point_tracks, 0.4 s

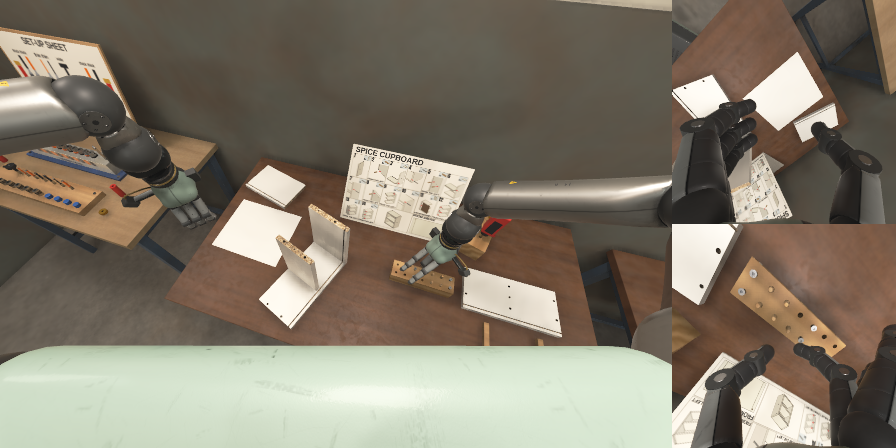R 310 124 788, 1 53 85, -89 38 -23, 21, tips 0 -20 145, 23 103 129, 0 19 147, -23 100 132. L -352 -47 621, -8 33 94, -47 -84 26, 64, tips 0 41 145, 23 -40 147, 0 -40 147, -23 -39 147. Base. Head 0 57. Camera 854, 0 -54 -84
0: (444.9, 244.4, 0.687)
1: (436.2, 258.8, 0.793)
2: (425.9, 264.2, 0.783)
3: (0.000, -0.020, 0.145)
4: (0.023, 0.103, 0.129)
5: (0.000, 0.019, 0.147)
6: (-0.023, 0.100, 0.132)
10: (170.0, 181.4, 0.508)
11: (190.9, 191.3, 0.632)
12: (201.7, 218.5, 0.610)
13: (0.000, 0.041, 0.145)
14: (0.023, -0.040, 0.147)
15: (0.000, -0.040, 0.147)
16: (-0.023, -0.039, 0.147)
base: (0.000, 0.000, 0.000)
head: (0.001, 1.000)

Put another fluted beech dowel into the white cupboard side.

0: (444.2, 245.3, 0.691)
1: (435.4, 259.6, 0.797)
2: (425.2, 264.8, 0.788)
5: (0.000, 0.019, 0.146)
6: (-0.023, 0.104, 0.128)
10: (168.3, 182.6, 0.505)
11: (190.0, 191.8, 0.629)
12: (199.4, 219.6, 0.607)
14: (0.023, -0.040, 0.146)
